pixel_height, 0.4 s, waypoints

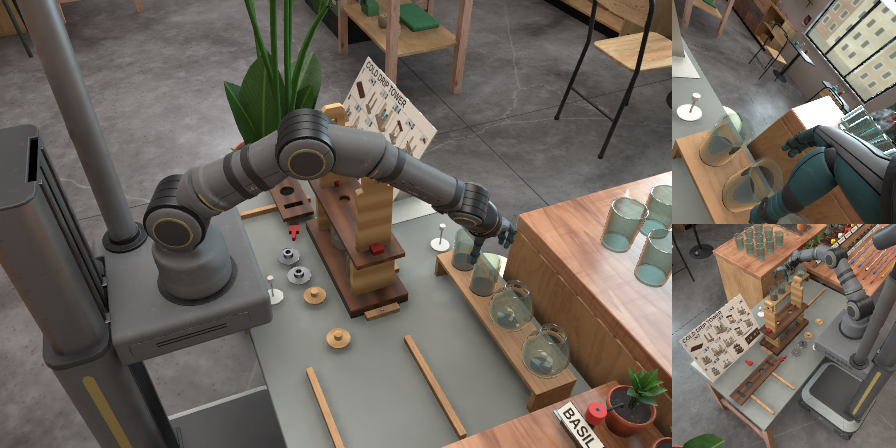R 293 834 831, 0 100 1, 82 0 58, 73, tips 13 -4 105, 18 82 105, 3 82 105. Base. Camera 1011, -2 67 74, 100 3 0

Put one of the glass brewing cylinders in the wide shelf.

R486260146499500500500t500500500i500500500m500500500 B500500500
